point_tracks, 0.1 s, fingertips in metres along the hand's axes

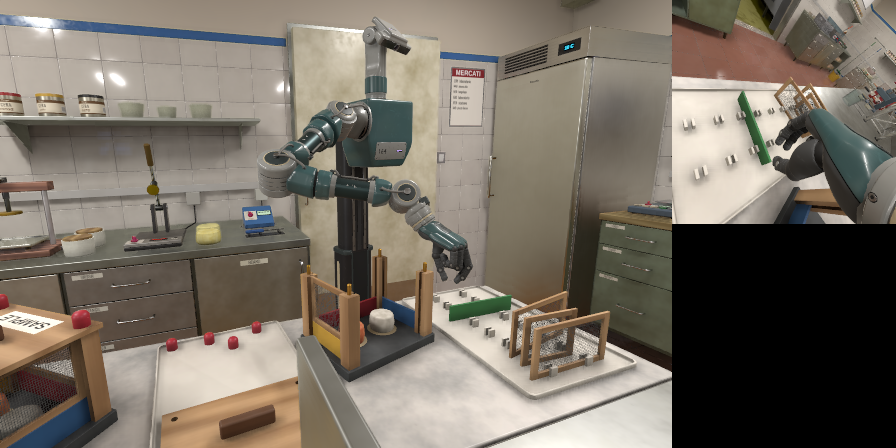R 277 125 845, 8 98 16, 85 2 -52, 16, tips 15 31 124, 24 62 125, 6 62 125, -10 40 66, -21 39 60. Base. Camera 406, -2 -98 -19
0: (448.9, 225.9, 0.827)
1: (442.6, 274.2, 0.855)
2: (457.8, 275.6, 0.836)
3 thumb: (0.015, 0.031, 0.124)
4 index: (0.024, 0.062, 0.125)
5 middle: (0.006, 0.062, 0.125)
6 ring: (-0.010, 0.040, 0.066)
7 little: (-0.021, 0.039, 0.060)
base: (0.000, 0.000, 0.000)

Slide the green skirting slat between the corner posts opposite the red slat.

0: (457.1, 226.0, 0.831)
1: (451.1, 274.0, 0.860)
2: (465.6, 276.0, 0.836)
3 thumb: (0.015, 0.031, 0.125)
